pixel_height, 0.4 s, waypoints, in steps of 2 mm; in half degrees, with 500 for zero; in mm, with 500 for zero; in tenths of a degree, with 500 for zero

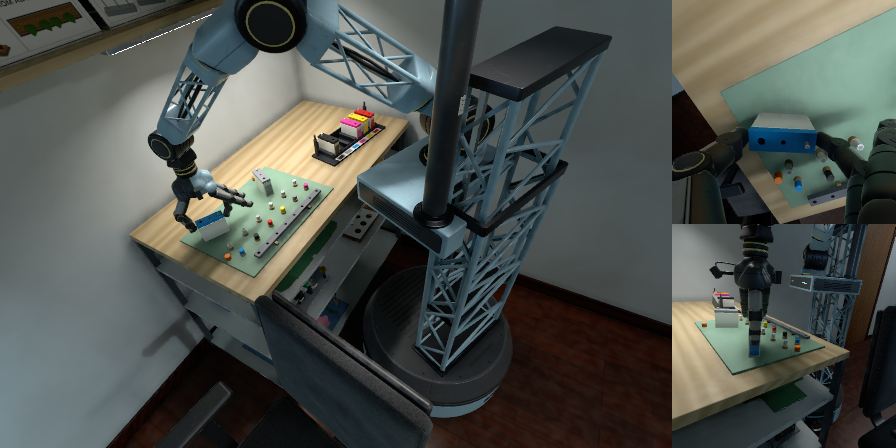R -460 709 777, 0 100 0, 85 0 53, 85, tips 0 -58 176, 30 121 160, 0 51 178, -30 125 157. Base. Camera 1606, -7 70 71, 100 9 0

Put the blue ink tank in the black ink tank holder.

R208216451500499500478t500529496i500492506m500460491r500487511
